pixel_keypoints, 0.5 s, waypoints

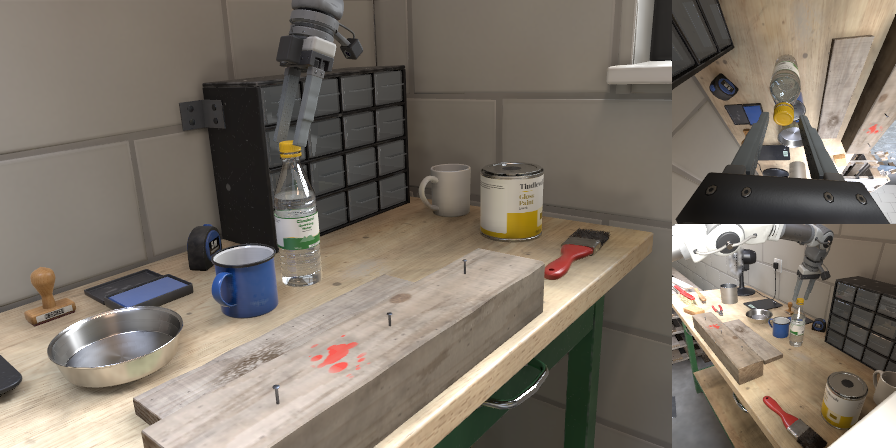R -66 -127 837, -21 97 9, 59 20 -79, 44. Camera 341, -7 -95 -29

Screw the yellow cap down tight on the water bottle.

R471246500450369480458370521
